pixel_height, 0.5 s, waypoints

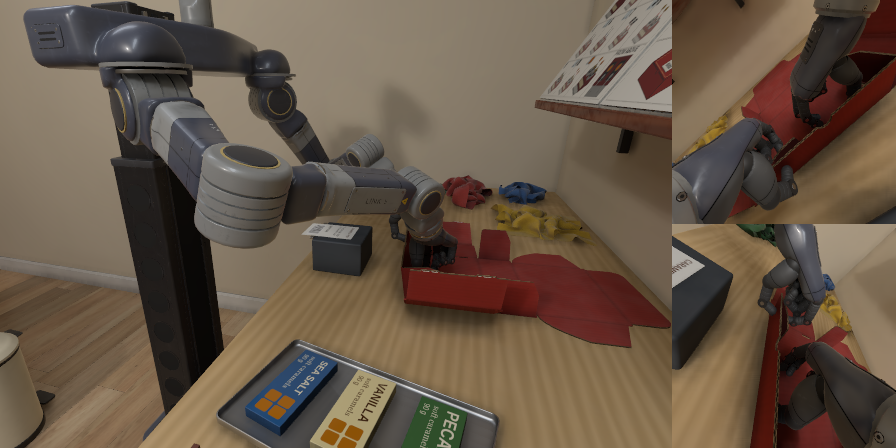R 178 361 680, 1 100 0, 54 -1 84, 47, tips 14 17 123, 23 80 125, 7 79 125, -10 41 65, -21 39 58. L 176 337 800, 5 100 -2, -93 5 37, 8, tips 18 -29 107, 19 -59 107, 6 -45 62, -10 -43 56, -22 -42 51. Base. Camera 378, 0 34 94, 100 1 0

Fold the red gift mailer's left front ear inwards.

R421283001499499501503t501497501i500501501m500500501r500500500l500500500 L415239038500502498525t498515500i497480501m500501513r500502507l501503507 B500500500
